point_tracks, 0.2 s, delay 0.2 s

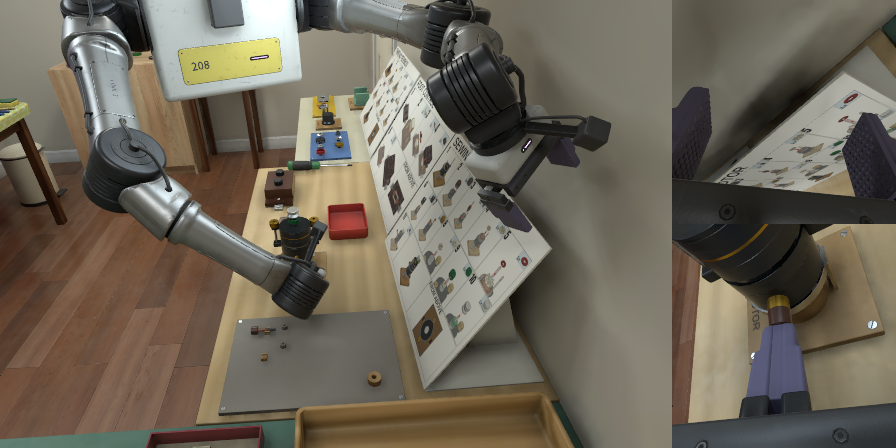R -82 97 913, -14 -6 99, 97 20 15, 0. L 256 -45 577, 64 58 51, -62 78 -10, 94. Base. Camera 1415, -5 -85 -53
0: (297.8, 282.9, 0.794)
1: (289.3, 270.4, 0.911)
2: (299.1, 272.2, 0.914)
10: (493.3, 122.5, 0.516)
11: (511.4, 222.9, 0.571)
12: (563.0, 153.4, 0.583)
base: (0.000, 0.000, 0.000)

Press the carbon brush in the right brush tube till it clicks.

0: (299.0, 284.9, 0.796)
1: (289.8, 271.6, 0.913)
2: (299.7, 273.3, 0.916)
10: (491.8, 123.4, 0.521)
11: (509.7, 222.7, 0.576)
12: (561.0, 153.8, 0.587)
